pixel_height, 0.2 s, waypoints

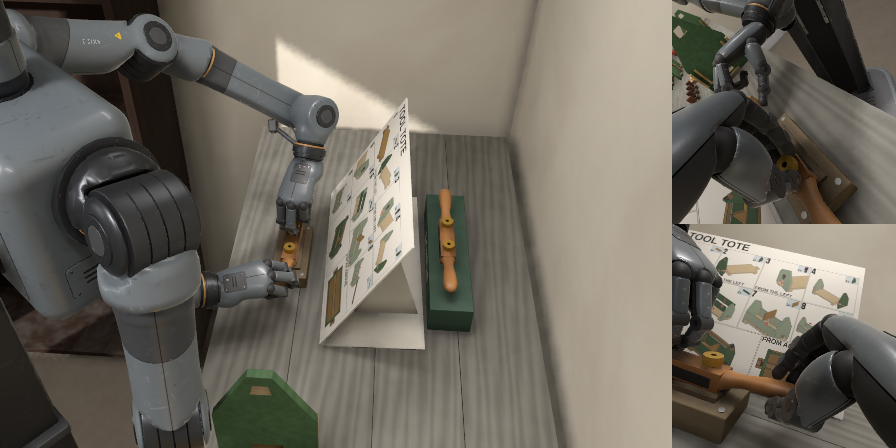R -100 998 895, 53 72 45, 83 -55 -8, 21, tips 17 28 124, 25 63 125, 6 66 125, -13 41 65. L -83 986 1045, 0 100 0, 29 0 96, 13, tips 16 -32 123, 25 -61 124, 6 -61 123, -14 -43 56. Base. Camera 1063, 0 69 73, 100 0 0

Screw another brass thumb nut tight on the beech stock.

R279281065500500500498t500502499i500499499m500499500r500500499 L292222076500523501487t503480493i499510497m500507497r500501500 B500500501
